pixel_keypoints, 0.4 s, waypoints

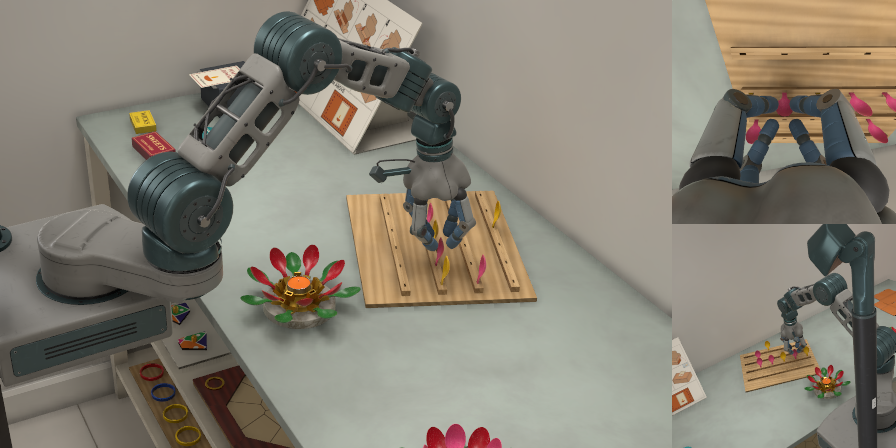R 178 19 1876, 10 84 54, 65 -47 61, 28, tips 0 -24 157, 24 0 158, 0 24 157, -24 0 157. Base. Camera 1085, 1 -85 -53

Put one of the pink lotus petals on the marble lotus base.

R600436505597534507609519502t500508500i492500500m500492500r508500500 B500500500
